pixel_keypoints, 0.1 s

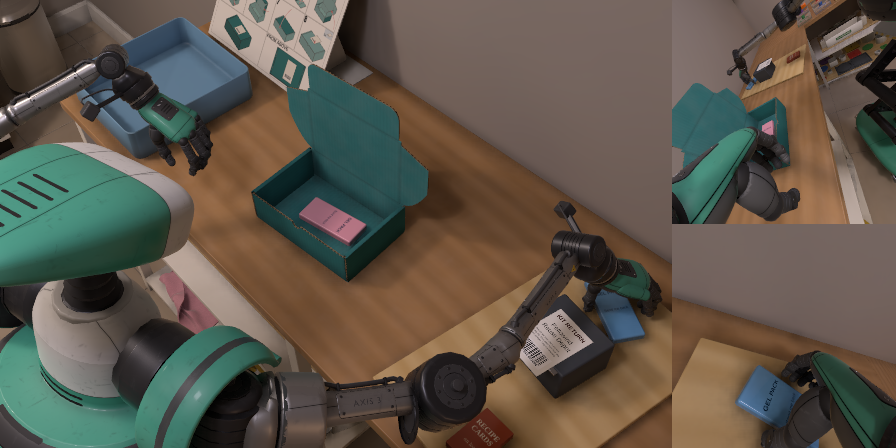R 485 135 1333, 7 65 76, 99 -16 5, 75, tips 15 2 124, 21 91 125, 4 92 125, -12 92 122, -27 90 109. L -286 -112 1421, 6 65 76, -90 -30 33, 35, tips 15 -22 124, 21 -72 125, 4 -72 125, -12 -72 122, -27 -74 109. Base. Camera 1157, -6 -65 -76

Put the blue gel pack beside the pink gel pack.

R790552501750621501799608501t500503500i500498500m501497500r500498500l499500499 L332336500333402501361415499t500500500r500500500l500500500 B500500500
